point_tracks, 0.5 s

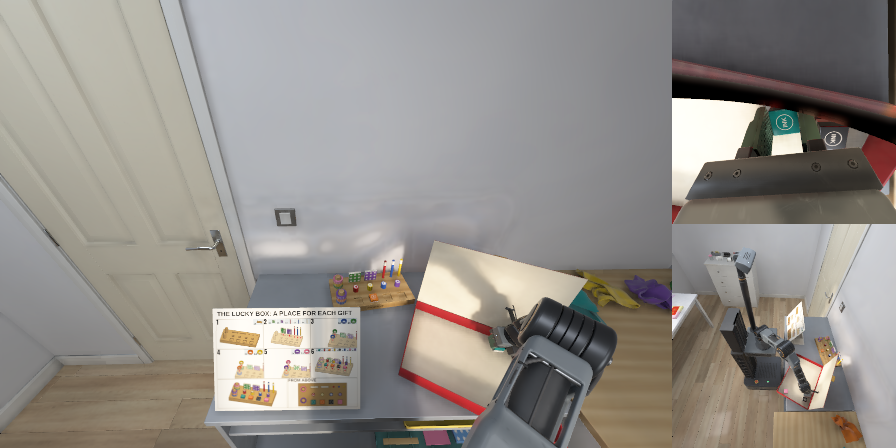R 574 419 791, 4 61 79, 99 5 -9, 32. Base. Camera 808, 0 -85 -53
0: (518.1, 334.1, 0.696)
1: (489.8, 340.9, 0.793)
2: (505.5, 342.4, 0.788)
base: (0.000, 0.000, 0.000)

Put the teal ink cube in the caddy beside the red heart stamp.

0: (525.2, 323.7, 0.668)
1: (495.7, 332.2, 0.765)
2: (510.5, 333.5, 0.760)
